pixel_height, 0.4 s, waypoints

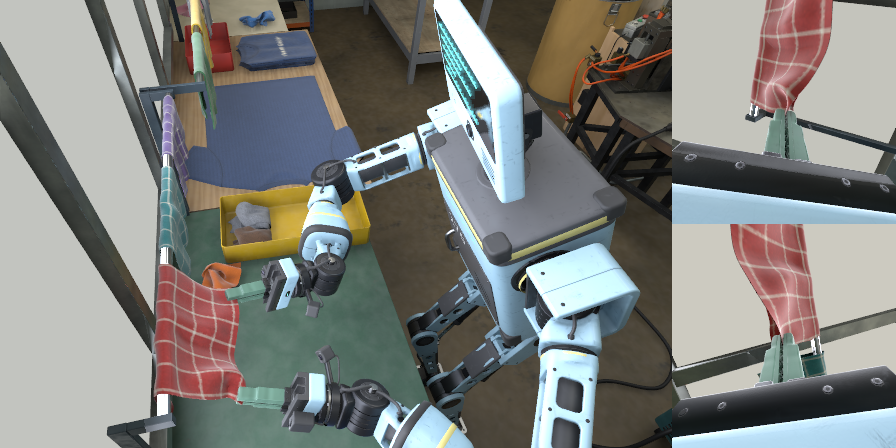R -185 729 462, -85 -27 -44, 28 -96 6, 2. L -136 730 274, -96 -28 -2, -28 96 -7, 2. Base. Camera 1086, 1 75 66, 100 -2 0

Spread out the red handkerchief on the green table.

R254287365504502481498 L270386365504500481498 B500500500
